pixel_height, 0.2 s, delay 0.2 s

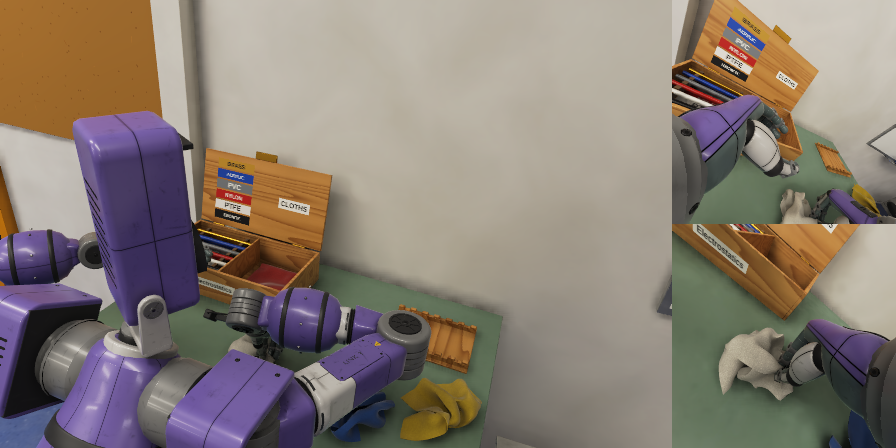R -113 748 805, 0 100 -1, 31 1 95, 0, tips 15 38 126, 21 53 126, 4 51 126, -12 47 122. L -280 596 932, 92 34 -21, -23 0 -97, 50, tips 15 -14 125, 21 -79 125, 4 -79 125, -13 -80 121. Base. Camera 787, 3 46 89, 100 -6 0

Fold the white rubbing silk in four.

R266338078t501516495i499491497m500494497r500501500 L199260191500500500499t500500500i500500500m500500500r500500500 B500500500
